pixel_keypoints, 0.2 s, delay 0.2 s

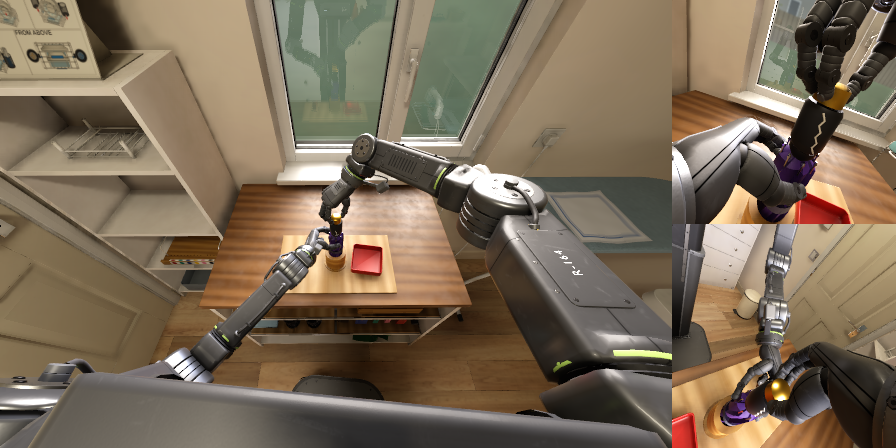R 0 -19 642, 0 62 79, -90 35 -27, 24, tips 12 20 105, 21 56 106, 5 58 105, -9 36 47, -18 35 43. L -7 46 726, 79 3 61, 40 72 -56, 41, tips 13 -11 104, 20 -64 106, 6 -64 105, -8 -36 47, -18 -35 43. Base. Head 5 52. Camera 763, 0 -61 -79

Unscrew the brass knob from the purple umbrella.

R499440498508493479491484518t501496500i500506500m500504500r500500500l500500501 L464520499500528505494513494t502471493i499515496m500512497r500501501l500500500 B500500500
